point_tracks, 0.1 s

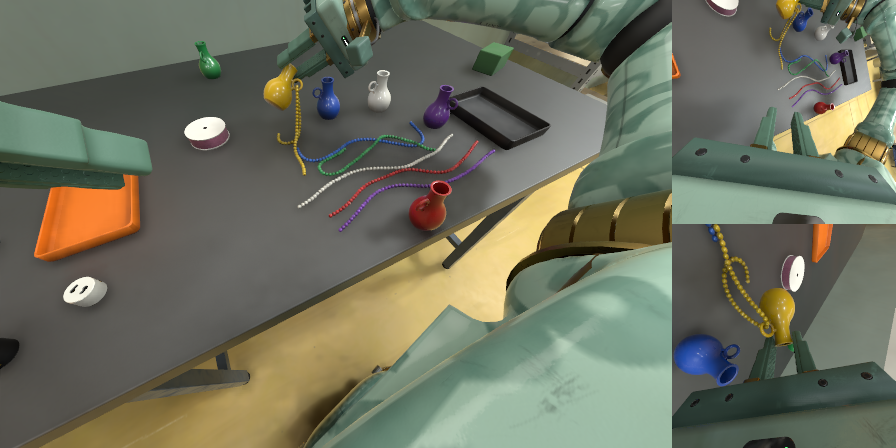R -78 -272 389, -85 19 50, -53 -16 -83, 24. L -135 -36 132, 39 -8 92, 90 -19 -40, 22. Camera 271, 0 -55 -83
0: (351.4, 22.5, 0.329)
1: (298.6, 75.2, 0.407)
2: (281.1, 56.2, 0.370)
10: (-1492.3, -41.5, 0.022)
11: (125.2, 151.2, 0.124)
12: (90.1, 172.4, 0.141)

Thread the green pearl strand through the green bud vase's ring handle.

0: (351.9, 4.8, 0.347)
1: (298.8, 52.3, 0.420)
2: (291.3, 45.1, 0.404)
10: (-1485.7, -45.6, 0.022)
11: (125.6, 151.1, 0.124)
12: (90.4, 172.3, 0.141)
